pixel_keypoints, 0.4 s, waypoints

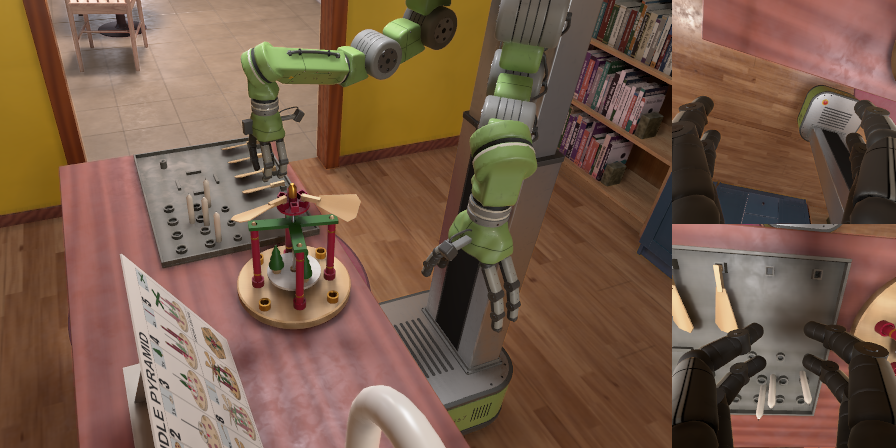R -158 -128 1366, -2 80 59, 46 53 -71, 37, tips 18 -26 147, 18 26 147, -18 27 146, -18 -27 146. L 211 106 934, -5 80 60, -61 -50 61, 126, tips 18 74 147, 18 -74 147, -18 -74 147, -18 74 147. Base. Camera 879, 4 -79 -61

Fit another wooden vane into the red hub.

R432355597434411590441425594t500499500m500500500r500499500 L645510500 B500500500
